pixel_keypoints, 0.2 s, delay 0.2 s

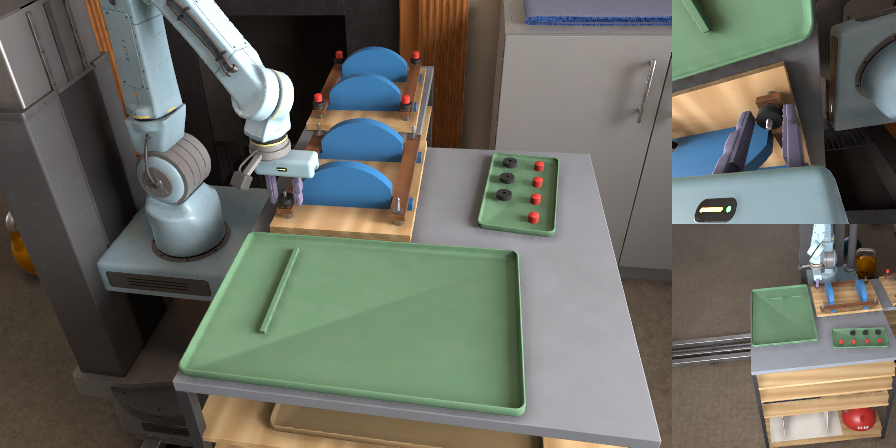R -105 -50 1108, 7 81 58, -97 -9 24, 34. Base. Camera 654, -6 -81 -58

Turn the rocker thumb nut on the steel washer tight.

R432371492446459501435464484 B500500500
